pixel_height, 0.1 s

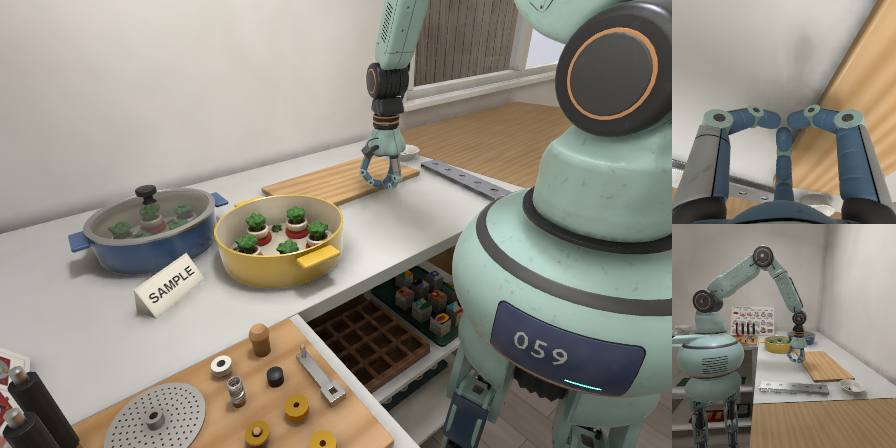R 105 364 844, 0 100 1, -46 -1 89, 10, tips 0 -13 133, 11 6 133, -11 6 133. Base. Camera 395, -2 48 88, 100 4 0

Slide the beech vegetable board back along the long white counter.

R383189022500501500499t500500500i500499501m500500500 B500500500
